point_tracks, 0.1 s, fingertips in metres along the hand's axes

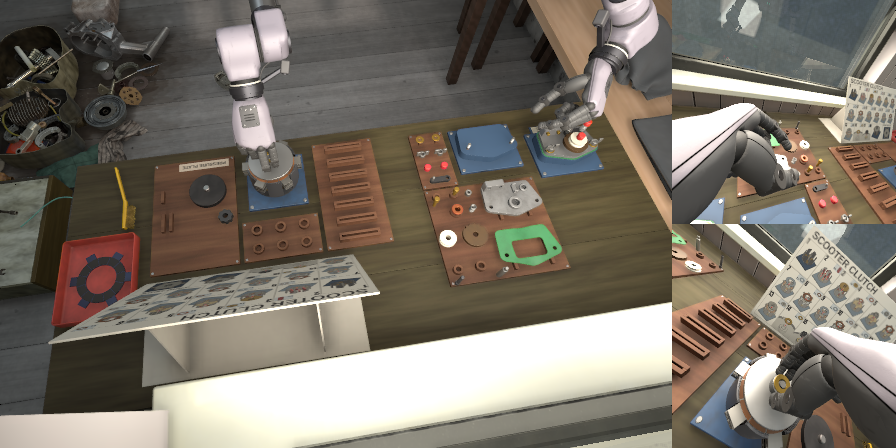R -142 -146 847, 2 43 90, 19 89 -42, 25, tips 15 25 125, 22 65 126, 5 66 126, -12 43 56, -28 41 51. L 416 -215 790, -77 37 52, -15 -90 41, 16, tips 15 -25 124, 22 -68 126, 5 -43 74, -11 -40 66, -27 -38 59. Base. Camera 814, 0 -42 -91
0: (258.7, 118.0, 0.738)
1: (268.2, 146.8, 0.856)
2: (270.6, 163.8, 0.837)
3 thumb: (0.015, 0.025, 0.125)
4 index: (0.022, 0.065, 0.126)
5 middle: (0.005, 0.066, 0.126)
6 ring: (-0.012, 0.043, 0.056)
7 little: (-0.028, 0.041, 0.051)
10: (609.2, 83.3, 0.727)
11: (538.3, 109.3, 0.797)
12: (544.8, 123.1, 0.782)
13 thumb: (0.015, -0.025, 0.124)
14 index: (0.022, -0.068, 0.126)
15 middle: (0.005, -0.043, 0.074)
16 ring: (-0.011, -0.040, 0.066)
17 little: (-0.027, -0.038, 0.059)
base: (0.000, 0.000, 0.000)

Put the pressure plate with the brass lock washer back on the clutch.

0: (250.9, 116.4, 0.720)
1: (261.2, 144.8, 0.839)
2: (264.4, 163.9, 0.818)
3 thumb: (0.015, 0.022, 0.125)
4 index: (0.022, 0.068, 0.126)
5 middle: (0.005, 0.069, 0.126)
10: (609.2, 83.2, 0.727)
11: (538.3, 109.2, 0.797)
12: (544.8, 123.2, 0.782)
